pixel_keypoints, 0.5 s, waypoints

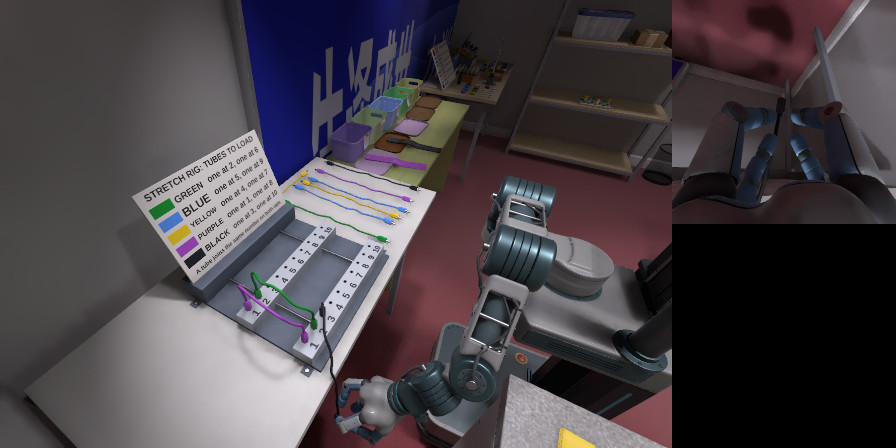R 31 447 725, -59 55 59, -65 10 -75, 34, tips 0 -27 158, 27 0 158, 0 27 157, -26 0 158. Base. Camera 1515, 1 -75 -66

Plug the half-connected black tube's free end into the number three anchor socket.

R548766526516771519503789517t500500500i500500500m500500500r499500500 B500500500
